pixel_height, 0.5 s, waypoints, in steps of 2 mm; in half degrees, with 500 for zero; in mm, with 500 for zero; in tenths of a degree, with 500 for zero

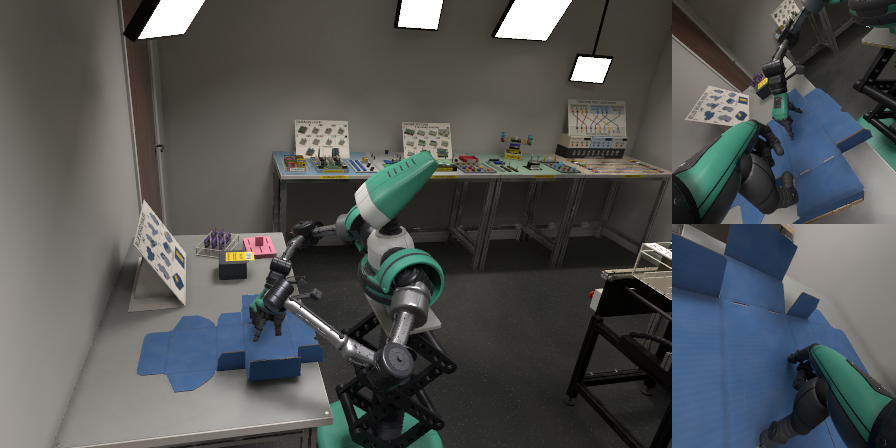R -173 985 1342, -1 100 -1, -46 -1 -89, 74, tips 14 -13 121, 15 108 123, 6 44 75, -10 40 66, -21 39 60. L -117 814 1123, -2 100 9, 27 9 -96, 14, tips 17 -25 107, 17 -66 108, 7 -42 69, -9 -39 61, -22 -40 55. Base. Camera 1845, 3 40 92, 100 -7 0

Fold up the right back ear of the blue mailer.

R265331425500500499484t504505502i501504498m500500500r500500500l500500500 L274326516500500500517t499510501i498487499m500498504r500499506l501501504 B500500500
